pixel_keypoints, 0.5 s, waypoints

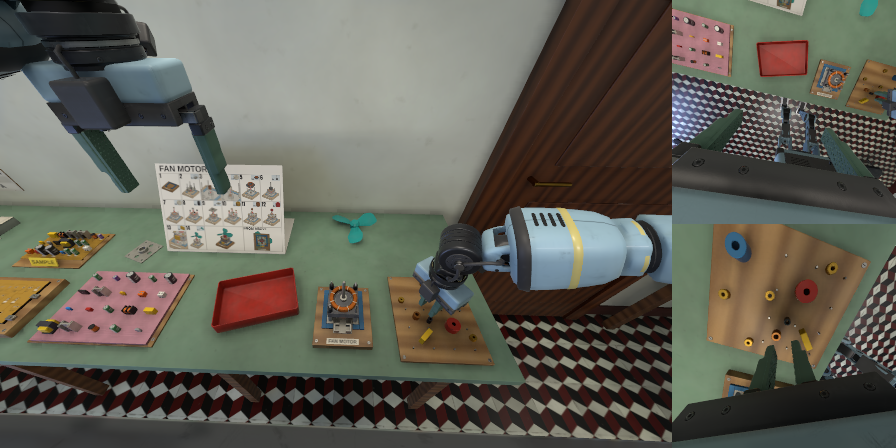R 226 200 546, 0 75 67, 48 58 -65, 22. L -201 -52 276, 0 74 67, 100 2 -3, 110. Base. Head 2 42. Camera 609, 0 -74 -67

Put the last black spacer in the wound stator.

R612592549591621542602643542 L271257499 B500500500
